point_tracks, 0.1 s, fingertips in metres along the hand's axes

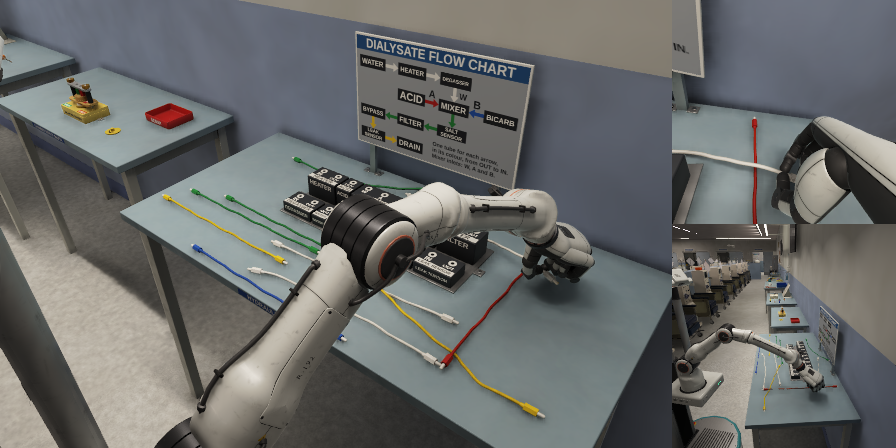R 458 111 1209, -1 68 73, 95 -23 23, 0, tips 25 55 155, 27 75 157, 9 62 91, -14 58 81, -31 58 74. Base. Camera 836, -5 -82 -57
0: (557.7, 237.0, 1.121)
1: (536.9, 273.8, 1.207)
2: (544.6, 271.6, 1.211)
3 thumb: (0.025, 0.055, 0.155)
4 index: (0.027, 0.075, 0.157)
5 middle: (0.009, 0.062, 0.091)
6 ring: (-0.014, 0.058, 0.081)
7 little: (-0.031, 0.058, 0.074)
base: (0.000, 0.000, 0.000)

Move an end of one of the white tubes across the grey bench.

0: (546.9, 246.3, 1.098)
1: (527.5, 282.6, 1.184)
2: (536.1, 281.3, 1.186)
3 thumb: (0.027, 0.072, 0.146)
4 index: (0.031, 0.059, 0.147)
5 middle: (0.009, 0.064, 0.089)
6 ring: (-0.014, 0.060, 0.079)
7 little: (-0.030, 0.059, 0.073)
